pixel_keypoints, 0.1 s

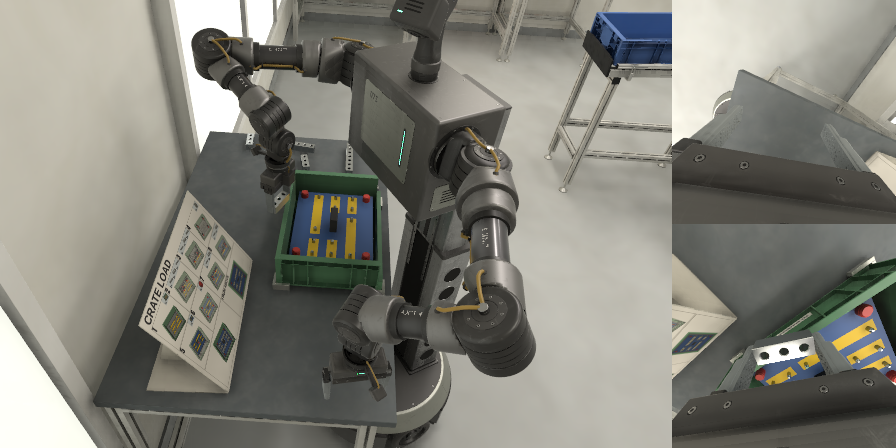R -165 -69 1424, -5 73 69, 45 -60 67, 75. L 40 356 1061, -5 73 68, -99 7 -15, 110. Base. Camera 1096, 5 -73 -68

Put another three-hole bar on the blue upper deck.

R454426480450491482461463480 L522699501
